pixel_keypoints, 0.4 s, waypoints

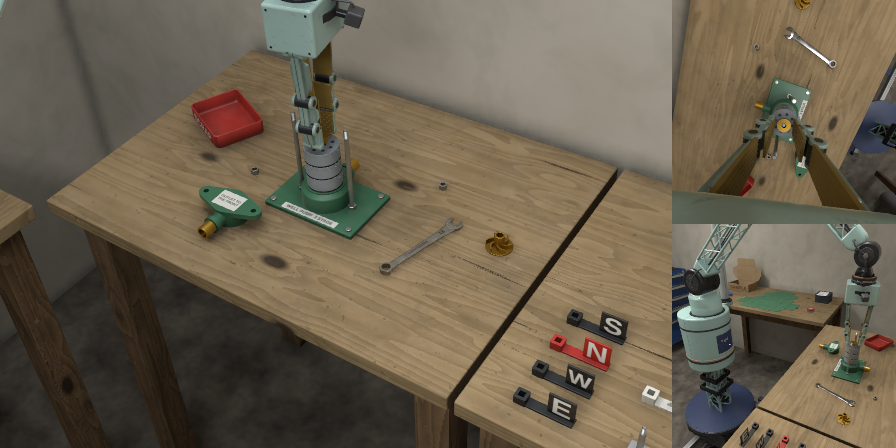R -27 -155 1446, 8 75 66, -42 63 -66, 35. Camera 997, -8 -75 -66

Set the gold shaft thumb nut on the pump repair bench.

R475256500498345493467362507
